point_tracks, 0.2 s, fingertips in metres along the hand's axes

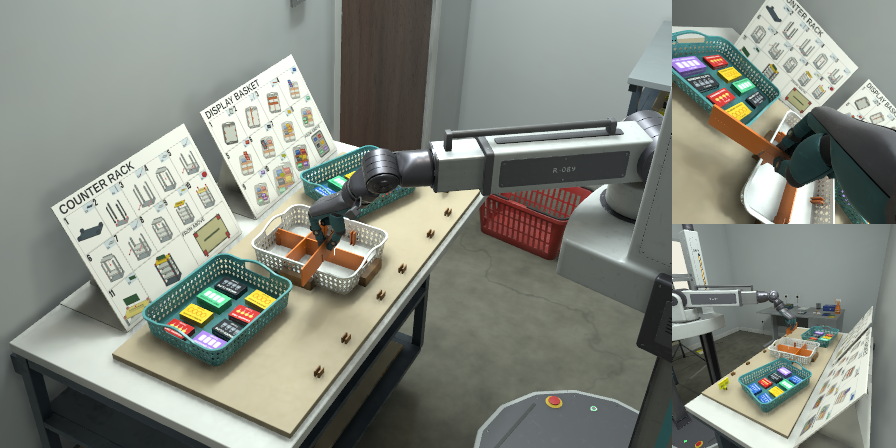R -21 42 1704, -1 83 56, -89 -26 38, 0, tips 14 40 121, 23 53 121, 6 53 122, -8 28 65, -17 31 57. Base. Camera 1139, 1 -83 -56
0: (325.1, 194.6, 1.637)
1: (329.2, 244.0, 1.700)
2: (320.8, 241.4, 1.708)
3 thumb: (0.014, 0.040, 0.121)
4 index: (0.023, 0.053, 0.121)
5 middle: (0.006, 0.053, 0.122)
6 ring: (-0.008, 0.028, 0.065)
7 little: (-0.017, 0.031, 0.057)
base: (0.000, 0.000, 0.000)

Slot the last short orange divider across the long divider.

0: (331.6, 181.9, 1.682)
1: (335.4, 230.5, 1.746)
2: (327.2, 227.9, 1.754)
3 thumb: (0.017, 0.052, 0.115)
4 index: (0.022, 0.048, 0.119)
5 middle: (0.005, 0.047, 0.120)
6 ring: (-0.008, 0.028, 0.064)
7 little: (-0.016, 0.031, 0.058)
